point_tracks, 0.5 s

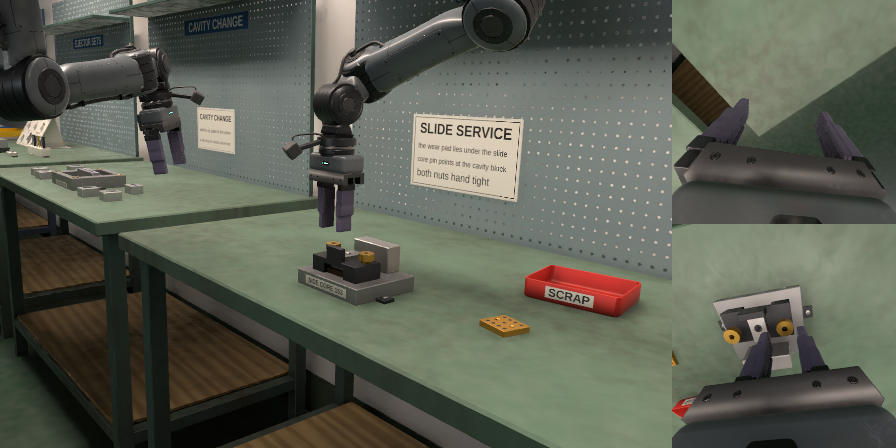R -2 -3 1112, -3 98 20, -65 -17 74, 37. L -363 -133 1360, 13 95 28, -14 30 -94, 94. Base. Camera 336, 2 -98 -20
0: (335.6, 154.4, 1.088)
1: (344.4, 224.2, 1.091)
2: (323.9, 219.0, 1.133)
10: (157.5, 107.4, 1.326)
11: (158.3, 168.0, 1.306)
12: (178.9, 157.3, 1.414)
base: (0.000, 0.000, 0.000)

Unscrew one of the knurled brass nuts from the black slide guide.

0: (334.6, 170.9, 1.094)
1: (343.3, 240.3, 1.097)
2: (323.8, 234.3, 1.141)
10: (157.5, 107.4, 1.326)
11: (158.4, 168.0, 1.306)
12: (178.9, 157.3, 1.414)
